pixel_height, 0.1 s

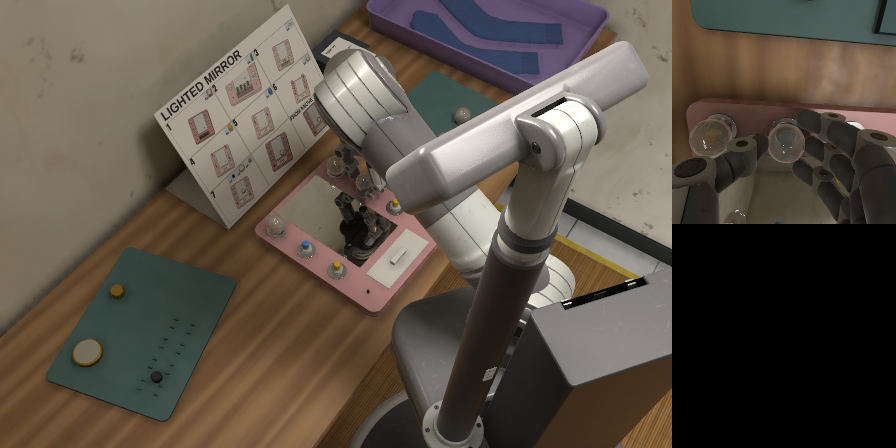R 57 1203 985, 0 100 0, 79 0 -61, 34, tips 0 -28 176, 30 21 177, 0 30 179, -30 21 177. Base. Camera 1270, 0 81 58, 100 0 0

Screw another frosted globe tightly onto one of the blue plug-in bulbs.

R364177065500556500485t500508498i500501500m500488497r500501500 B500500500
